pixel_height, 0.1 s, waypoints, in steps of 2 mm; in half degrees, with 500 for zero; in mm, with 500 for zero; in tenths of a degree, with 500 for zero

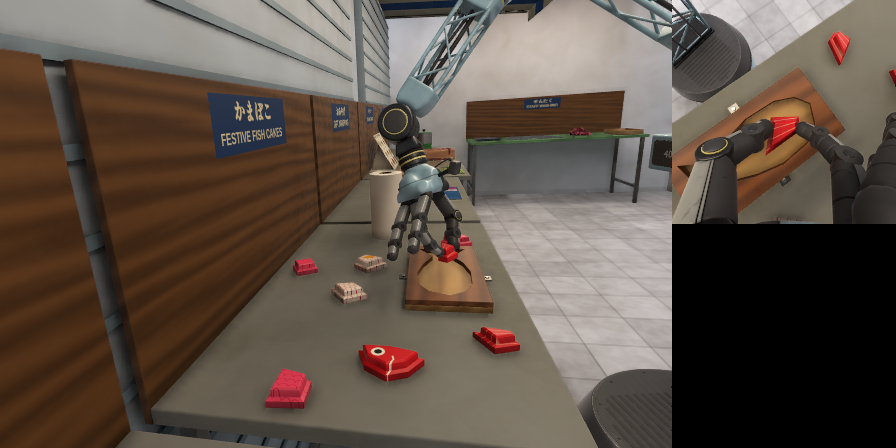R 215 275 812, 28 90 -35, -78 -1 -63, 29, tips 0 -26 176, 30 126 155, 0 26 179, -30 126 155. Base. Camera 1127, -2 26 97, 100 7 0

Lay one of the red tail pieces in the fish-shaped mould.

R438229426500450500485t500506498i500500500m500492498r500500500 B500500500
